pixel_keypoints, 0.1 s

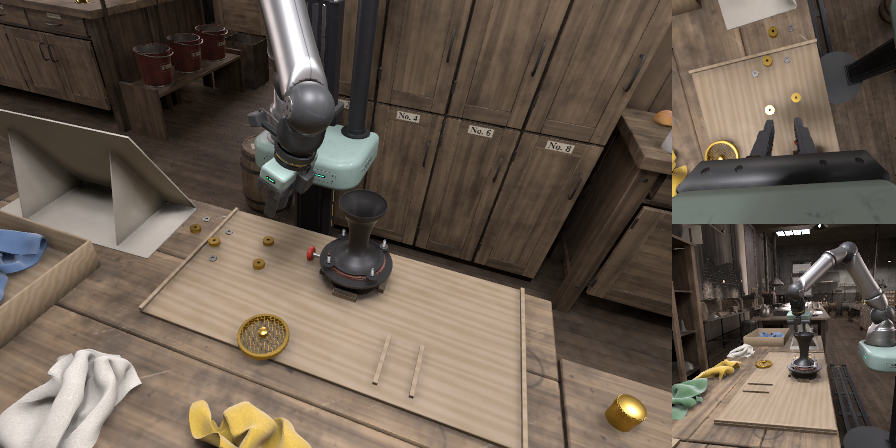R -114 -36 757, -33 62 71, 48 -54 69, 28. Camera 610, 6 -78 -62

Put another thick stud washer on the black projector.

R424427516405495526424479519
